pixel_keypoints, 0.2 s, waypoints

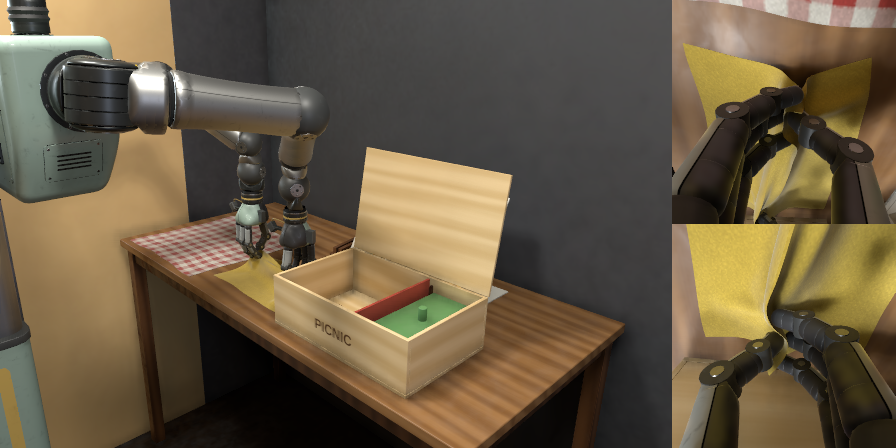R -99 132 1417, 1 95 31, 58 -26 77, 0, tips 0 -9 145, 23 -1 145, 0 8 148, -23 -3 144. L -233 78 1576, -2 95 32, 74 -20 64, 0, tips 0 12 145, 23 6 144, 0 -5 148, -23 5 144. Base. Camera 1437, 0 -95 -32

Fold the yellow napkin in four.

R457495492456565492461561492t500514494i500497499m500488496r500498499 L414466491419525493410529490t500489495i500500500m500512495r500502500 B500500500
